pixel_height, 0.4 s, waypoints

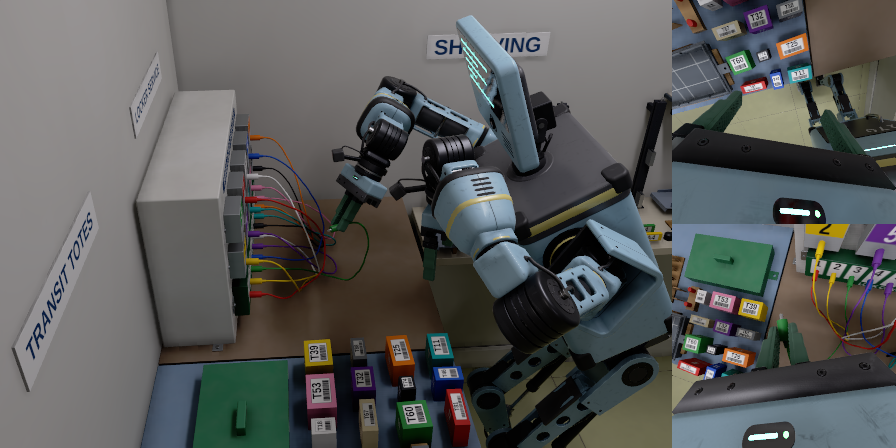R 3 777 1235, -49 82 -29, -51 1 86, 14. L 189 722 1031, 0 100 0, 41 0 91, 110. Base. Camera 1056, 0 53 85, 100 1 0

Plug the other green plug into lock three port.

R289214299500542500486 L438255334500500500500 B500500500
